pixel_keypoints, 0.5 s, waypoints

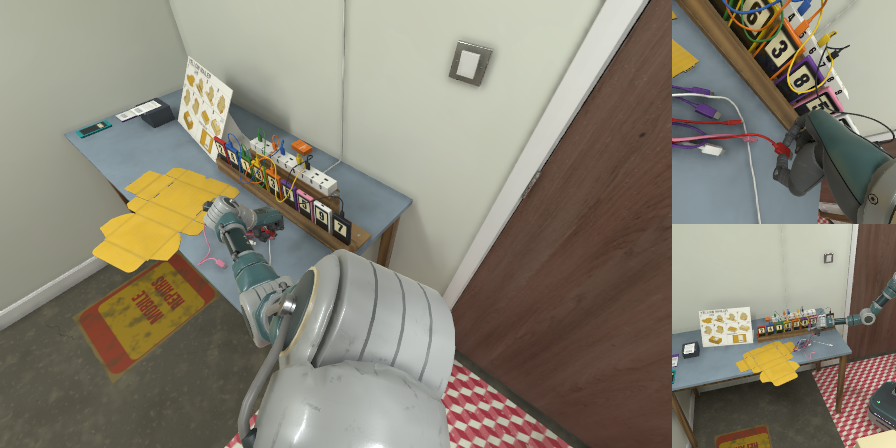R -194 33 944, 18 68 71, 53 -68 51, 4, tips 17 33 107, 18 59 108, 7 45 63, -10 42 57, -22 41 51. Base. Head -80 49. Camera 1601, 0 -66 -76

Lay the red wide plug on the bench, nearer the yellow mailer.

R366399370391444405395438398t501508496i502491495m500500500r499500500l500500500 B500500500
